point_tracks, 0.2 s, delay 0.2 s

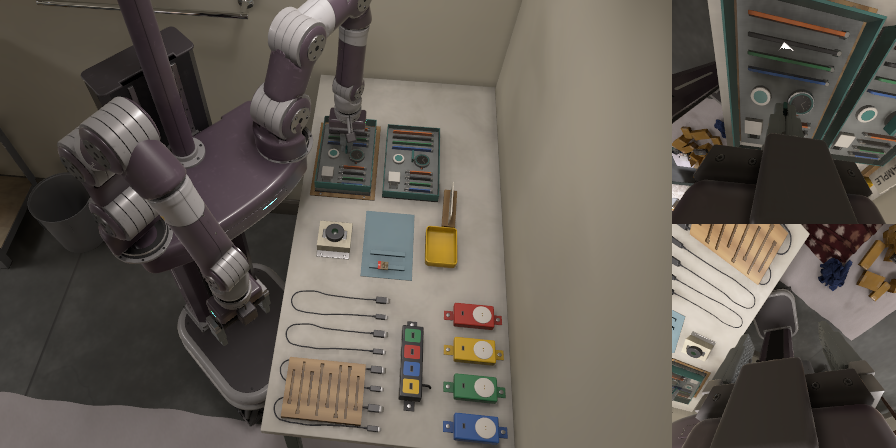R -186 194 1178, 0 54 84, -75 56 -36, 94. L 30 -218 1640, 0 54 84, 99 9 -6, 5. Base. Camera 2146, 0 -54 -84
0: (233.0, 293.7, 1.077)
1: (264.3, 302.8, 1.198)
2: (218.4, 338.3, 1.157)
10: (346.7, 114.3, 1.540)
11: (350.5, 144.9, 1.640)
12: (341.5, 144.1, 1.641)
base: (0.000, 0.000, 0.000)

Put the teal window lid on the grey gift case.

0: (233.0, 293.8, 1.077)
1: (264.4, 302.8, 1.198)
2: (218.4, 338.3, 1.157)
10: (346.9, 114.8, 1.543)
11: (349.7, 145.2, 1.643)
12: (342.5, 144.6, 1.644)
